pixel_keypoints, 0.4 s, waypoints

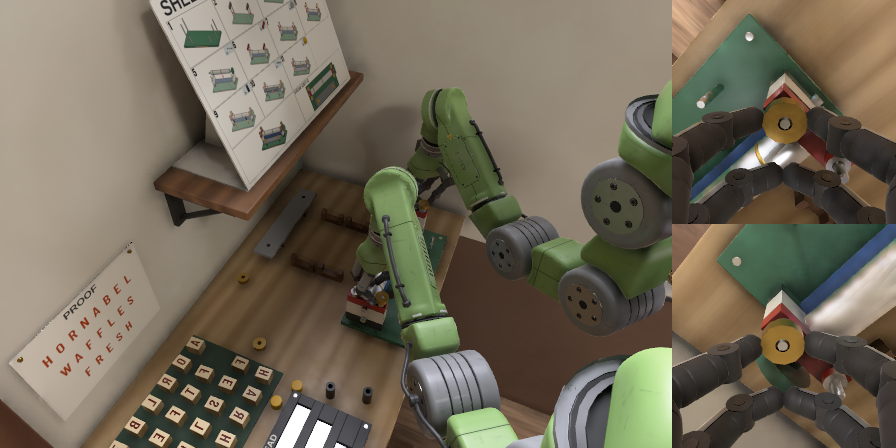R 200 -65 1113, -5 64 77, -92 28 -29, 24, tips 17 -20 146, 18 20 146, -18 6 142, -18 -8 142. L 84 128 922, -2 70 71, -93 25 -27, 24, tips 20 20 146, 18 -20 147, -18 -7 142, -18 7 142. Base. Camera 1678, 2 -71 -71

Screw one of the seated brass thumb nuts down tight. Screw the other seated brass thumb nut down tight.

R593402500591455501574463499t501498500i500503499m500512503r500489503 L547535500529601499552590501t499503500i500497499m500488503r500512503 B500500500
